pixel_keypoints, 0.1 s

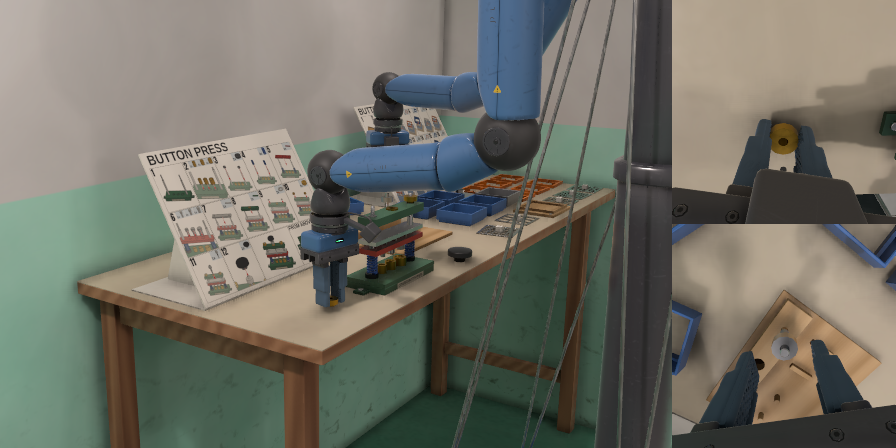R 123 -103 1974, 0 97 24, 98 -5 19, 50. L -10 128 1440, 1 97 25, 74 -17 65, 25. Base. Camera 502, 0 -97 -25

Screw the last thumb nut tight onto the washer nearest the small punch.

R550362500 L496490502502583501490591502 B500500500
